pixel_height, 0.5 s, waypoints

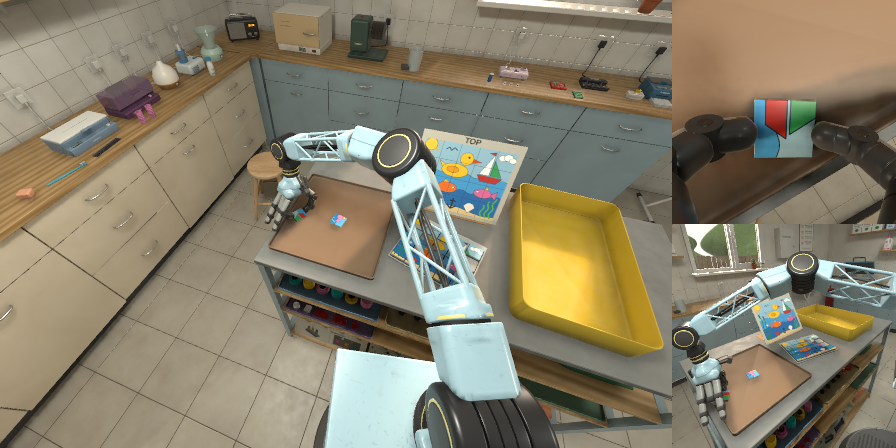R -147 828 719, 8 97 -25, -80 -8 -59, 41, tips 0 -33 158, 30 119 161, 0 32 161, -30 121 160. Base. Camera 844, 0 78 63, 100 0 0

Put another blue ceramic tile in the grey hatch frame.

R301209045500508500485t500502500i500500500m500497499r500496504 B500500500
